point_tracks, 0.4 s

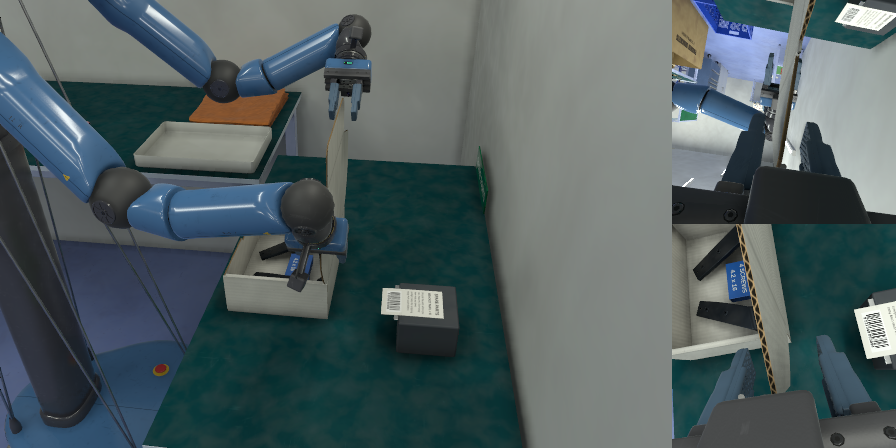R -22 49 1028, 8 33 94, 99 8 -11, 57. L 14 -226 1182, -12 87 -48, 99 7 -11, 34. Base. Camera 802, 0 -84 -55
0: (314.8, 229.4, 0.915)
1: (300.8, 249.4, 1.033)
2: (344.1, 253.0, 1.024)
10: (348.4, 66.4, 1.240)
11: (355.4, 111.2, 1.179)
12: (329.0, 109.9, 1.185)
base: (0.000, 0.000, 0.000)

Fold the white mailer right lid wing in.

0: (314.0, 229.7, 0.915)
1: (303.1, 250.1, 1.032)
2: (340.9, 253.0, 1.024)
10: (348.3, 66.3, 1.240)
11: (352.8, 111.0, 1.181)
12: (331.4, 110.0, 1.185)
